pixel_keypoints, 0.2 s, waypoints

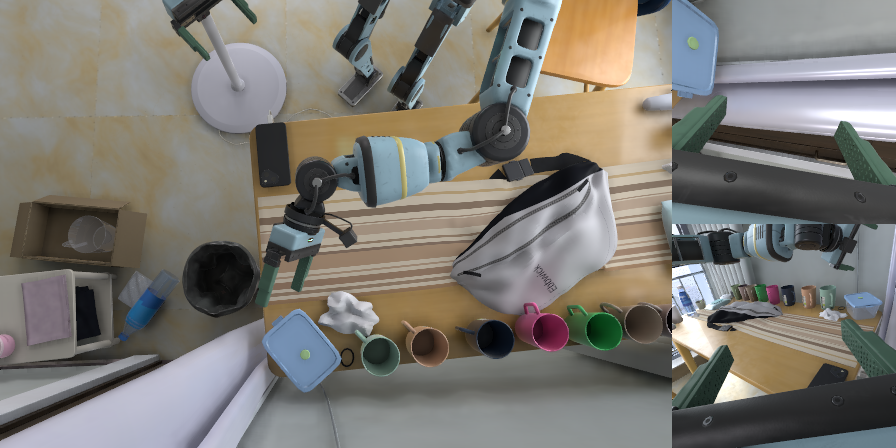R -212 -370 906, 68 73 -2, -73 67 -17, 110. L -96 118 816, -30 93 21, -40 8 -92, 110. Camera 1861, 0 -14 -99

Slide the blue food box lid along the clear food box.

R354160521419195521369255522 L465506525427610527463587523
